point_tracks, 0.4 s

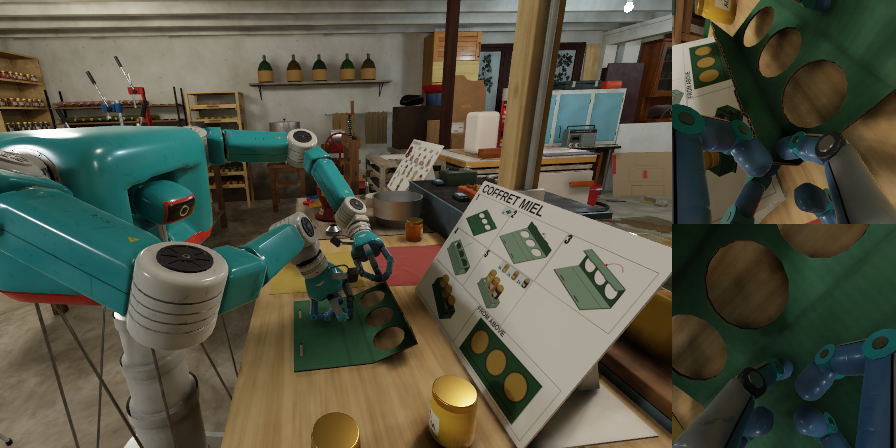R 23 192 717, 50 81 31, -86 51 5, 6, tips 0 -1 124, 19 0 91, 0 19 91, -20 0 91. L 105 128 798, 31 74 -60, -91 41 4, 0, tips 0 2 118, 19 0 91, 0 -10 119, -19 0 91. Base. Camera 1219, -3 -95 -31
0: (316.7, 270.7, 0.679)
1: (351.4, 311.3, 0.716)
2: (340.6, 317.5, 0.717)
3: (0.000, -0.001, 0.124)
4: (0.019, 0.000, 0.091)
5: (0.000, 0.019, 0.091)
6: (-0.020, 0.000, 0.091)
10: (361.6, 238.4, 0.871)
11: (375.8, 279.2, 0.799)
12: (383.6, 275.7, 0.798)
13: (0.000, 0.002, 0.118)
14: (0.019, 0.000, 0.091)
15: (0.000, -0.010, 0.119)
16: (-0.019, 0.000, 0.091)
base: (0.000, 0.000, 0.000)

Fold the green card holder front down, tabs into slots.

0: (314.2, 265.3, 0.674)
1: (349.2, 306.4, 0.712)
2: (337.4, 313.1, 0.713)
3: (0.000, -0.002, 0.124)
4: (0.019, 0.000, 0.092)
5: (0.000, 0.019, 0.092)
6: (-0.020, 0.000, 0.092)
10: (364.8, 239.2, 0.871)
11: (377.5, 280.5, 0.799)
12: (385.5, 277.4, 0.799)
13: (0.000, -0.007, 0.111)
14: (0.020, 0.000, 0.090)
15: (0.000, 0.004, 0.111)
16: (-0.020, 0.000, 0.091)
